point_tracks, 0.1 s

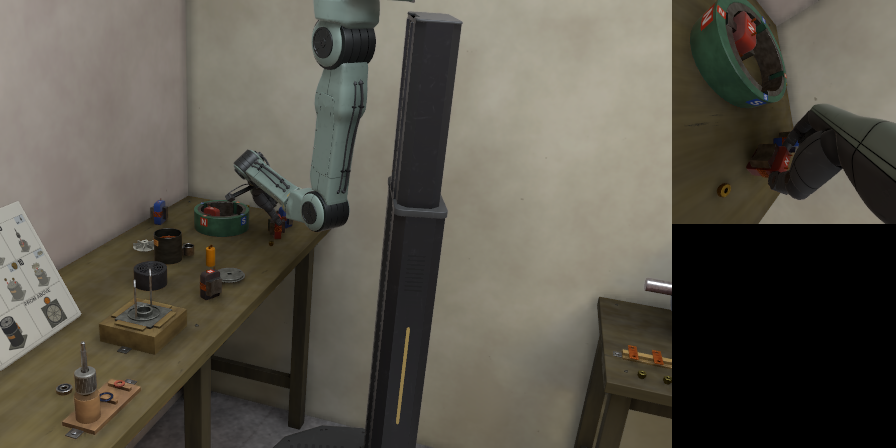R -188 -22 2152, 46 77 44, -26 -36 90, 24, tips 20 26 149, 19 86 150, 8 53 82, -13 48 73. Base. Camera 828, 6 -93 -36
0: (255.2, 185.2, 2.099)
1: (276.0, 218.4, 2.132)
2: (273.4, 213.4, 2.171)
3: (0.020, 0.026, 0.149)
4: (0.019, 0.086, 0.150)
5: (0.008, 0.053, 0.082)
6: (-0.013, 0.048, 0.073)
base: (0.000, 0.000, 0.000)

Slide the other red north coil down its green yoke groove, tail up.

0: (255.0, 177.5, 2.092)
1: (275.4, 210.0, 2.132)
2: (273.7, 206.8, 2.158)
3: (0.023, 0.062, 0.136)
4: (0.026, 0.050, 0.138)
5: (0.008, 0.053, 0.079)
6: (-0.013, 0.049, 0.071)
